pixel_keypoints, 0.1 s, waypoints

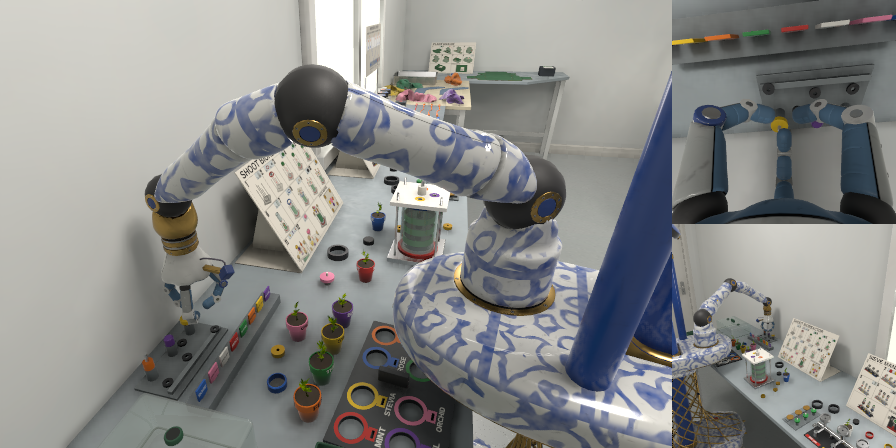R -273 173 783, 2 88 47, -78 31 -55, 23, tips 0 -20 133, 17 9 132, -17 10 132. Base. Camera 602, -2 -88 -48

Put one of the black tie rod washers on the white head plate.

R367577553389641548366654552t500500500i500500500m500500500 B500501500
